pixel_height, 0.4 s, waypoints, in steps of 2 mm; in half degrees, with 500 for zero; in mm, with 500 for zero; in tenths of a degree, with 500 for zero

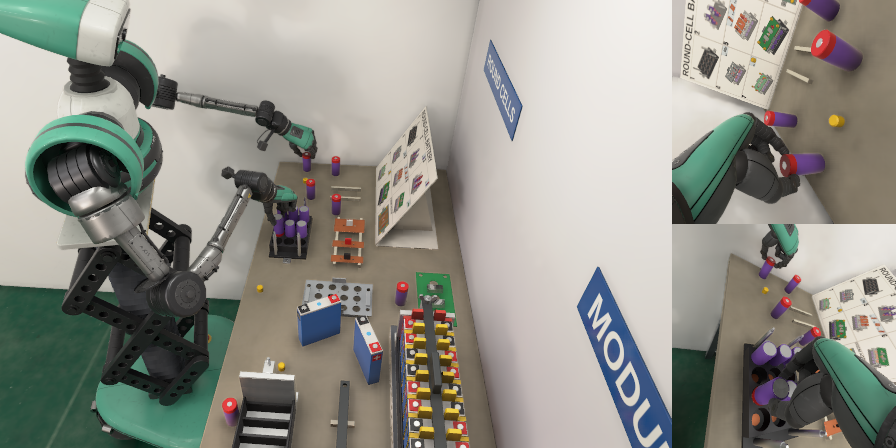R -151 893 1070, 1 100 1, 55 -1 83, 15, tips 15 24 124, 16 63 126, 6 45 63, -10 42 56, -22 41 51. L -89 921 1437, 15 88 45, -95 0 32, 16, tips 15 -24 125, 15 -66 126, 6 -44 74, -10 -40 66, -21 -39 59. Base. Camera 1785, 1 65 76, 100 -1 0

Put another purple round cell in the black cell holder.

R278221436500500500486t502520495i503481494m500500500r500500500l500500500 L306154432500500500484t501482495i503518494m500500497r500500497l500500498 B500500500
